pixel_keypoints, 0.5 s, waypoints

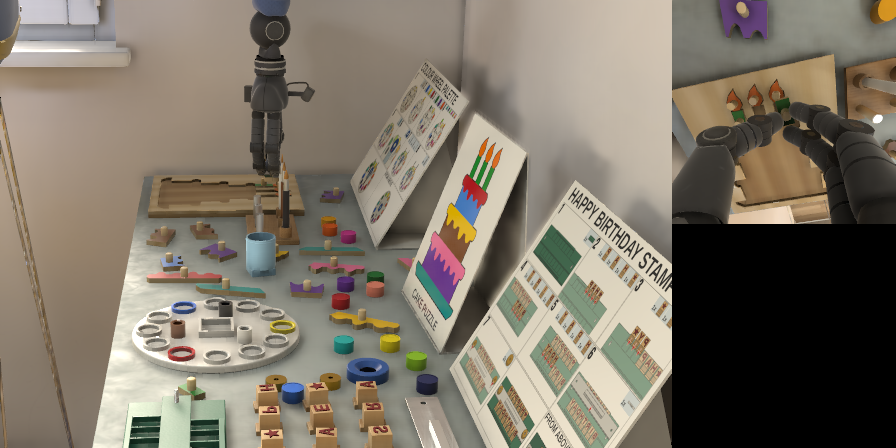R -128 -116 2183, -2 95 30, -16 29 -94, 2, tips 0 -12 177, 15 15 179, -15 10 177. Camera 648, 2 -95 -31

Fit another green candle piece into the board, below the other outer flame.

R426327506427417504425419507t500503499i500497499m500500500
